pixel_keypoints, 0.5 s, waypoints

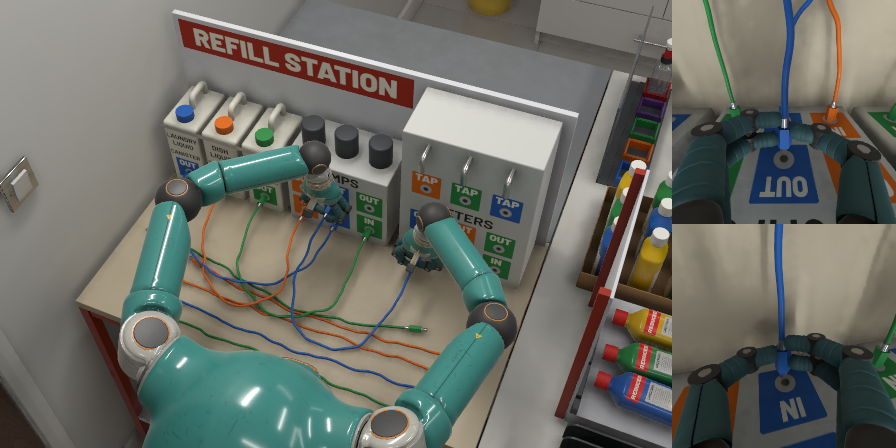R 184 93 1966, -9 44 89, -91 -39 10, 6, tips 0 -14 131, 12 8 132, -12 11 132. L -20 -22 1968, 11 50 86, -88 -35 32, 7, tips 0 13 129, 12 -10 130, -12 -12 131. Base. Camera 1623, -3 -64 -77

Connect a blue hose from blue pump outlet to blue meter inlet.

R590512506584549505576544505t500529475i500477482m500473482 L488431507490472506497476507t500474478i500521485m500524484 B500500500
